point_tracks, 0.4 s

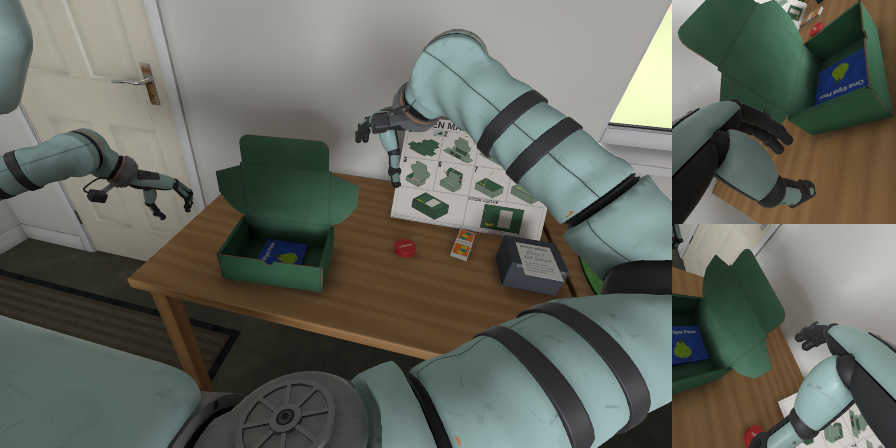R 66 -100 539, -8 72 68, -34 -66 66, 81, tips 13 -28 92, 18 106 93, 4 107 94. L -363 -29 738, 6 74 67, -87 37 -33, 40, tips 13 -13 104, 18 -65 105, 4 -65 105. Base. Camera 1323, 3 -81 -58
0: (389.3, 88.9, 0.457)
1: (389.1, 179.9, 0.506)
2: (363.1, 146.6, 0.573)
3: (0.013, -0.028, 0.092)
4: (0.018, 0.106, 0.093)
5: (0.004, 0.107, 0.094)
10: (150.1, 164.4, 0.657)
11: (159.6, 215.0, 0.728)
12: (187.2, 205.4, 0.748)
13: (0.013, -0.013, 0.104)
14: (0.018, -0.065, 0.105)
15: (0.004, -0.065, 0.105)
base: (0.000, 0.000, 0.000)

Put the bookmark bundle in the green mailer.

0: (387.4, 88.1, 0.455)
1: (387.6, 179.5, 0.504)
2: (361.7, 146.1, 0.570)
4: (0.018, 0.106, 0.092)
10: (148.5, 164.4, 0.656)
11: (158.4, 215.1, 0.727)
12: (186.0, 205.4, 0.747)
14: (0.018, -0.066, 0.105)
base: (0.016, -0.019, 0.036)
